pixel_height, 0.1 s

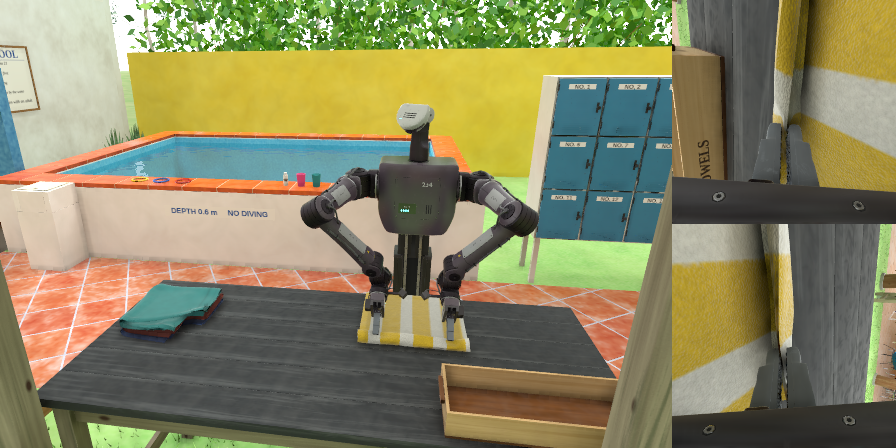R 131 864 1326, -13 61 -78, -10 -79 -61, 4. L 377 865 1288, -13 62 -78, 9 79 61, 5. Base. Camera 898, 0 34 94, 100 1 0

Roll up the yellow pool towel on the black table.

R375332025500500500501 L449338025500499500501 B500500500
